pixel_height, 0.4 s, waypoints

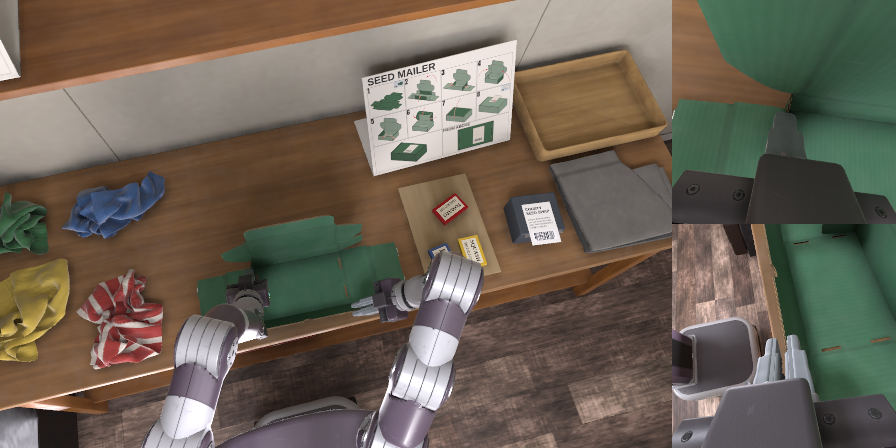R 53 1295 290, -73 68 -6, -16 -8 98, 9. L -219 1305 375, -12 72 69, 99 1 16, 0. Base. Camera 1390, 0 93 37, 100 0 0

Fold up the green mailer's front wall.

R375324041535502491491 L249276081499498499500 B500500500
